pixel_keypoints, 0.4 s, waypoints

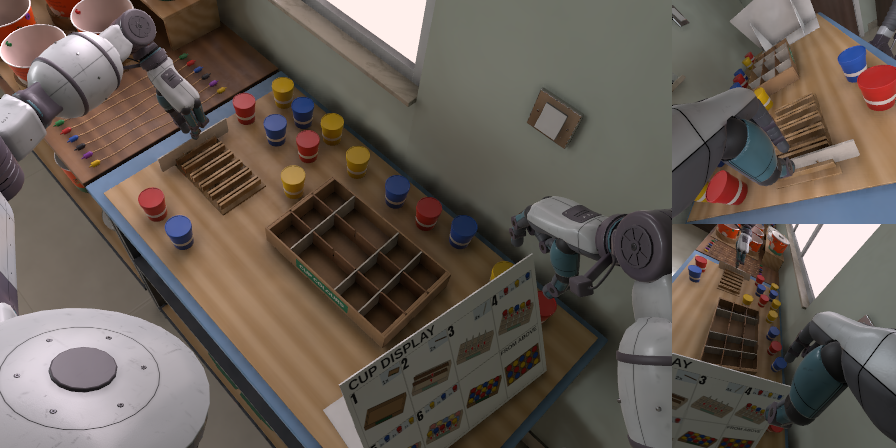R 304 58 900, -3 54 84, -37 -79 50, 48, tips 22 11 153, 22 104 155, 8 55 93. L -354 -228 1424, 7 59 81, -81 -44 38, 2, tips 21 -42 153, 24 -75 155, 9 -54 93. Camera 1169, 2 -54 -84

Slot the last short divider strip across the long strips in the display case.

R723491500707581501686530499t500500500i500500500m500500500 L343314517355368514358372516t500500500i500501500m500500500
